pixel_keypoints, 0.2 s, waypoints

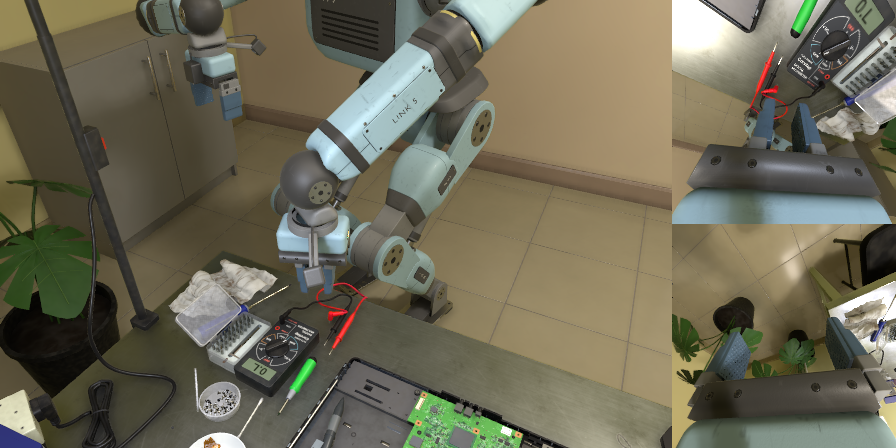R -233 -235 1028, 3 82 58, 68 41 -61, 94. L -27 83 781, 4 81 59, -99 -5 14, 24. Camera 629, -4 -82 -58

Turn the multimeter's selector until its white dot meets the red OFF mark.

R371229500367310500398333500 L455498476449592483475603471
